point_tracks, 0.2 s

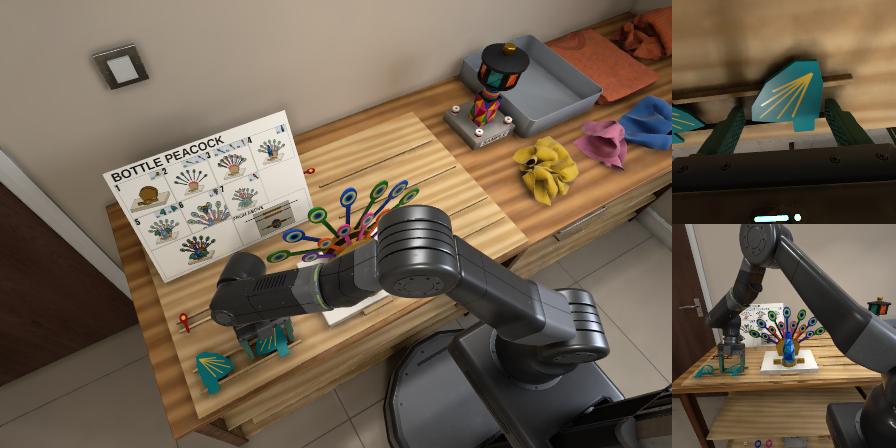R -148 271 911, 13 76 63, 90 -36 25, 85. Base. Camera 944, 2 -53 -85
0: (256.0, 309.5, 0.835)
1: (247.5, 353.1, 0.898)
2: (291.1, 333.0, 0.924)
base: (0.000, 0.000, 0.000)

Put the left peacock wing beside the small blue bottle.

0: (256.3, 309.4, 0.836)
1: (251.4, 351.3, 0.901)
2: (287.9, 334.5, 0.922)
